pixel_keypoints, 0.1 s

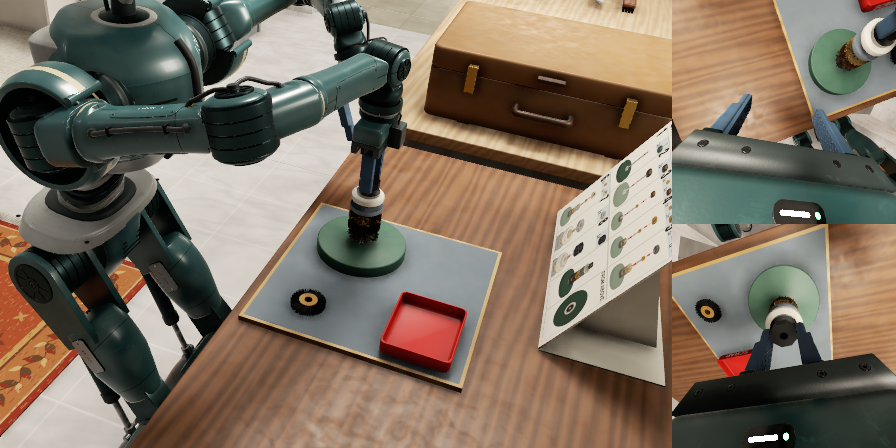R 58 -75 1189, -8 81 57, 36 -51 78, 32. L 66 -184 1354, 24 95 20, -78 31 -54, 85. Base. Camera 1636, 8 -81 -57

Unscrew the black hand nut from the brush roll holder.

R541337500534437510532428490 L518264500 B500500500
